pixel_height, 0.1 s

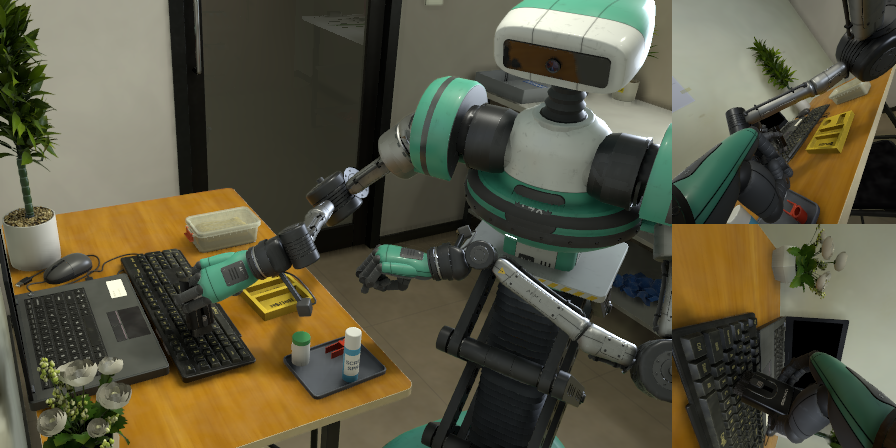R -212 669 996, -58 62 52, -69 -5 -72, 40, tips 15 19 124, 23 74 126, 6 74 126, -10 43 55, -22 42 51. L 91 649 1021, -52 85 10, 83 53 -16, 0, tips 21 -44 80, 17 -47 124, 6 -44 74, -10 -41 66, -22 -38 60. Base. Camera 760, 2 45 89, 100 -5 0

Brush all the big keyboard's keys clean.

R187282091500500500485t503530492i499484496m499485495r500499501l501500500 L366288112t500500500i500501500m500500500r500500500l500500500 B500500500
